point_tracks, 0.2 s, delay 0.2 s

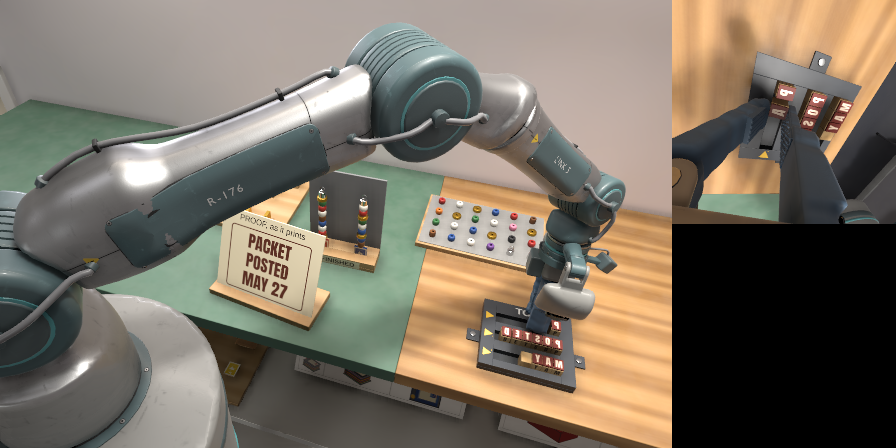R 345 169 813, -6 86 51, -30 47 -83, 19. Base. Camera 686, 2 -76 -65
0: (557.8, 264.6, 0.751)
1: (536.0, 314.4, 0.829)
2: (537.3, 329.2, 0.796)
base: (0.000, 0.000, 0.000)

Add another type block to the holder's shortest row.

0: (560.0, 274.5, 0.739)
1: (537.6, 317.7, 0.826)
2: (538.2, 333.3, 0.799)
